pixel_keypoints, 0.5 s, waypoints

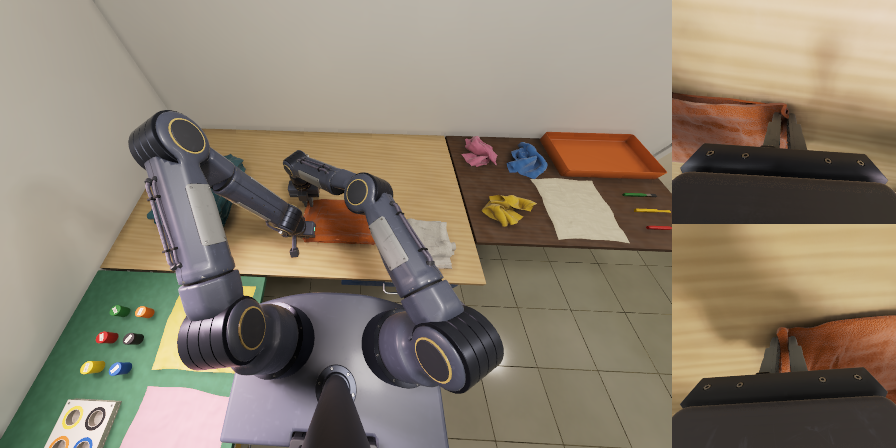R -112 -84 931, 7 50 87, 100 1 -8, 13. L -118 44 857, 8 27 96, -100 -2 9, 9. Base. Head 3 60. Camera 1544, 0 -49 -87

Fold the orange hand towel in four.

R468442503471469502476469504 L462504503467517502472517503 B500500500 E501500
